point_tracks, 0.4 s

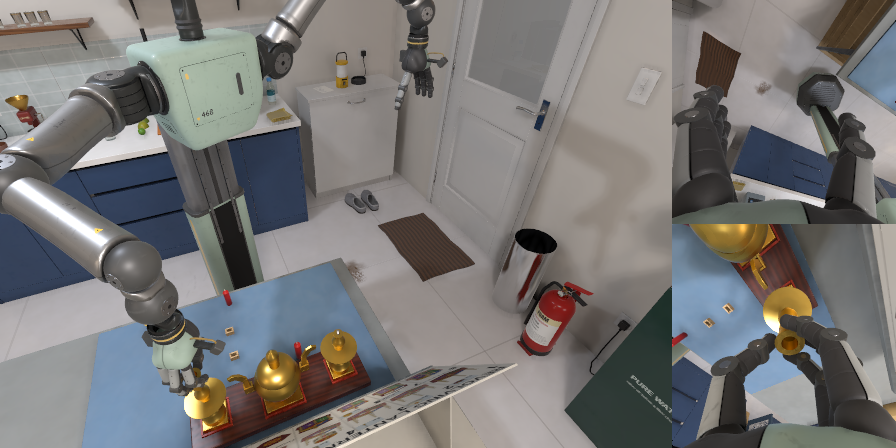R -291 304 713, 3 77 63, -10 63 -77, 26, tips 0 -16 145, 23 5 146, 0 27 147, -23 4 146. L 239 -398 1099, 3 78 63, -68 48 -56, 126, tips 0 76 145, 23 -74 147, 0 -74 147, -23 -74 147. Base. Camera 906, -3 -78 -63
0: (173.9, 338.6, 0.637)
1: (197.3, 361.2, 0.730)
2: (188.0, 382.8, 0.695)
3: (0.000, -0.016, 0.145)
4: (0.023, 0.005, 0.146)
5: (0.000, 0.027, 0.147)
6: (-0.023, 0.004, 0.146)
10: (415.2, 55.7, 1.024)
11: (397.6, 103.4, 1.058)
12: (423.2, 90.6, 1.140)
13: (0.000, 0.076, 0.145)
14: (0.023, -0.074, 0.147)
15: (0.000, -0.074, 0.147)
16: (-0.023, -0.074, 0.147)
base: (0.000, 0.000, 0.000)

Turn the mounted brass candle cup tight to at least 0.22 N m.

0: (174.0, 337.9, 0.637)
1: (197.5, 360.0, 0.731)
2: (187.9, 382.7, 0.694)
3: (0.000, -0.017, 0.145)
4: (0.023, 0.006, 0.147)
5: (0.000, 0.028, 0.147)
6: (-0.023, 0.006, 0.147)
10: (415.2, 55.7, 1.024)
11: (397.6, 103.4, 1.058)
12: (423.2, 90.5, 1.140)
